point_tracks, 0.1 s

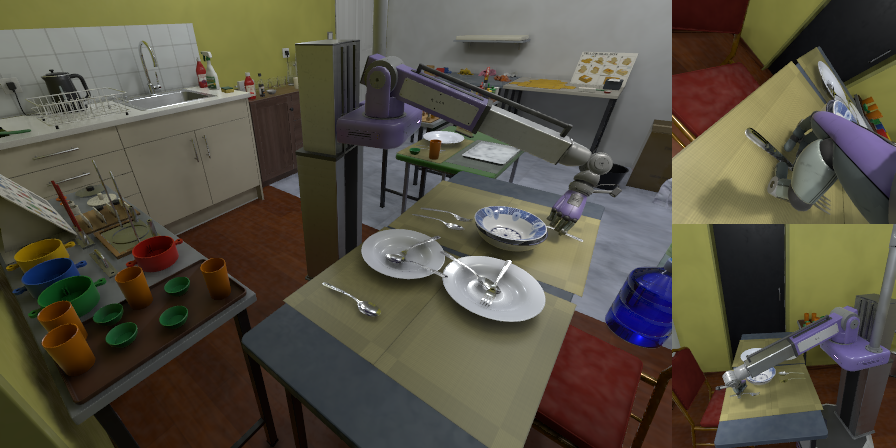R 724 29 1073, -8 76 65, -63 47 -62, 4, tips 18 31 104, 18 65 105, 7 36 86, -8 32 78, -18 32 70. Base. Camera 609, -3 -85 -53
0: (578.9, 202.3, 0.995)
1: (559.1, 230.0, 1.080)
2: (557.6, 233.7, 1.065)
3: (0.018, 0.031, 0.104)
4: (0.018, 0.065, 0.105)
5: (0.007, 0.036, 0.086)
6: (-0.008, 0.032, 0.078)
7: (-0.018, 0.032, 0.070)
base: (0.000, 0.000, 0.000)

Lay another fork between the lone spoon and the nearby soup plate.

0: (580.5, 198.3, 0.986)
1: (560.4, 226.6, 1.071)
2: (558.9, 230.2, 1.056)
4: (0.018, 0.064, 0.105)
6: (-0.008, 0.031, 0.078)
